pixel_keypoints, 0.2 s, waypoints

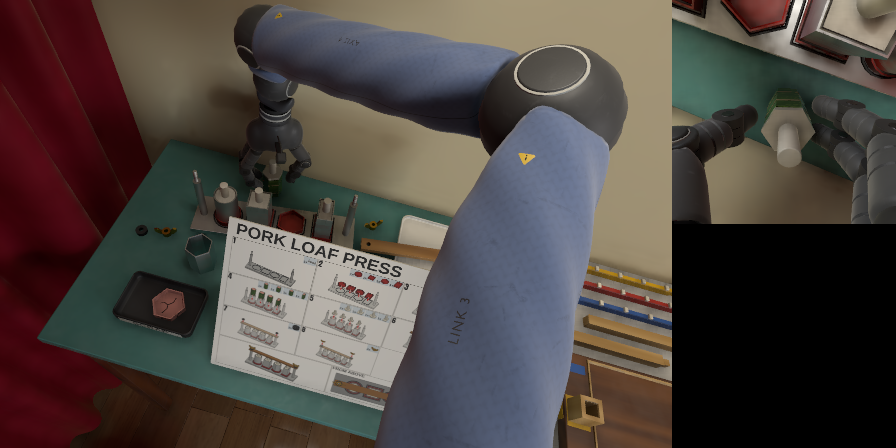R -139 -107 928, -13 54 83, -98 7 -20, 51, tips 0 -37 177, 15 36 178, -15 36 178. Base. Camera 1608, 13 -54 -83

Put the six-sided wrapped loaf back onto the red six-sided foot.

R438370499452426499424429500t500505500i500496500m500495500 B500500500
